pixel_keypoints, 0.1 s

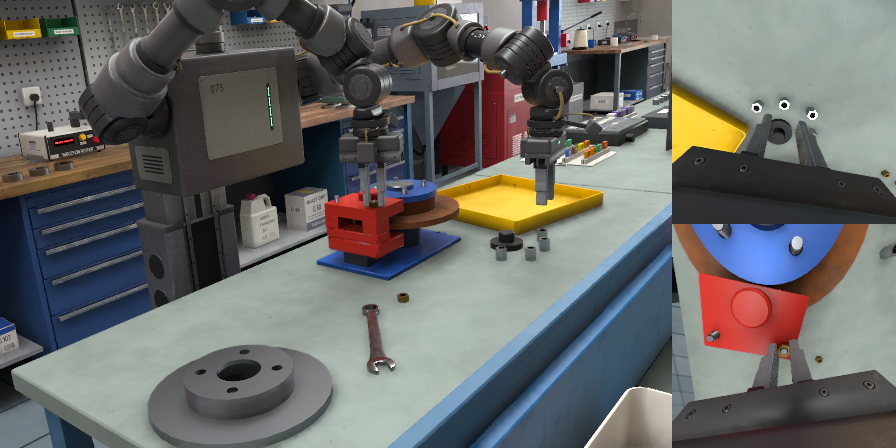R 71 -46 1237, 7 96 28, 96 1 -27, 16. L 408 -54 1300, 7 96 29, -53 28 -80, 34. Base. Camera 459, -7 -96 -29

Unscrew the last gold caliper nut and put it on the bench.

R533366500530464494545460506 L707366500 B500500500
